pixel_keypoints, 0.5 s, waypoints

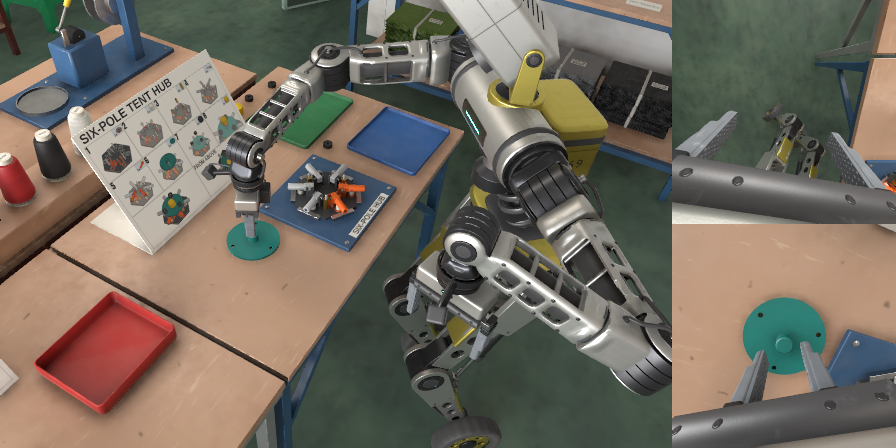R -188 -1 1309, -4 70 71, -1 -71 70, 40. L 169 160 913, -4 70 71, -73 -50 46, 110. Base. Camera 997, 4 -70 -71

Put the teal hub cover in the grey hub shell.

R413456519415528519418499518 L621579500 B500500500
